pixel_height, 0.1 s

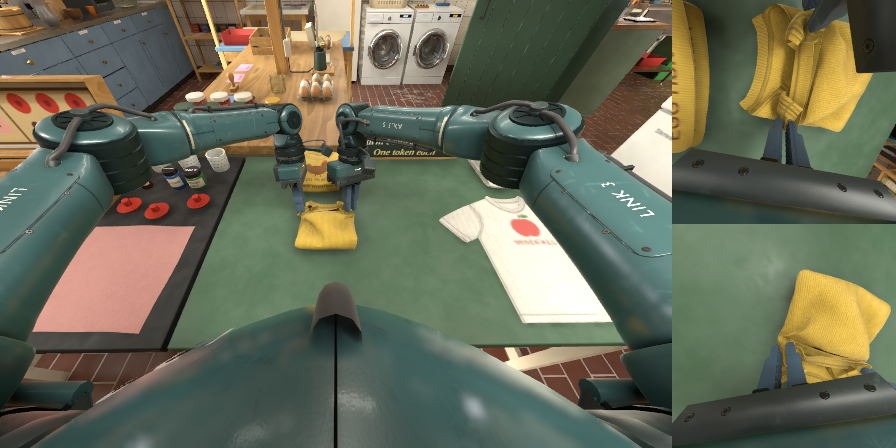R 37 417 412, 0 96 -28, -85 -15 -51, 9. L -92 420 414, 9 95 -31, 0 -31 -95, 7. Base. Head 0 50. Camera 457, 0 77 64, 100 0 0

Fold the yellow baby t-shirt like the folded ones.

R349203042500501500512 L300203038500500500513 B500500500
